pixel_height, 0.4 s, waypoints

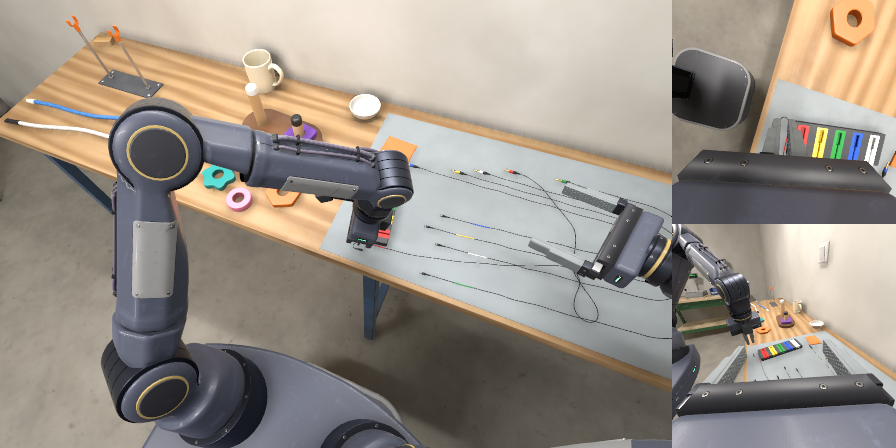R 307 520 301, -76 14 63, 63 -2 77, 110. L -11 670 366, -26 96 12, 20 -7 98, 9. Camera 744, -6 86 50, 100 7 0

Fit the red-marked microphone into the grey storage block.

R555216224500500500500 L359240042496502519501
